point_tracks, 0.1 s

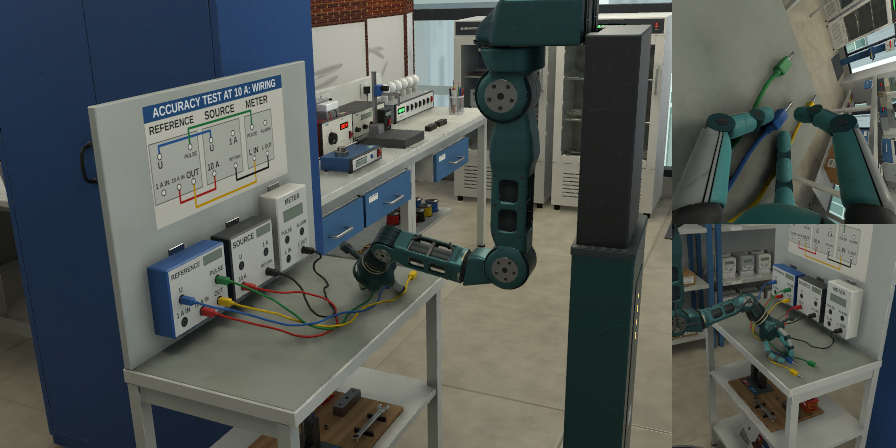R 128 136 1920, 33 27 90, 89 -42 -20, 29, tips 0 -23 152, 19 11 153, -20 11 152. Base. Camera 1535, -5 -95 -30
0: (373.3, 268.0, 1.811)
1: (378.3, 282.8, 1.924)
2: (396.3, 274.7, 1.915)
3: (0.000, -0.023, 0.152)
4: (0.019, 0.011, 0.153)
5: (-0.020, 0.011, 0.152)
base: (0.000, 0.000, 0.000)

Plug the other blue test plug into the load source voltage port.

0: (373.3, 268.3, 1.811)
1: (378.6, 283.2, 1.924)
2: (396.5, 275.0, 1.915)
3: (0.000, -0.022, 0.152)
4: (0.020, 0.011, 0.153)
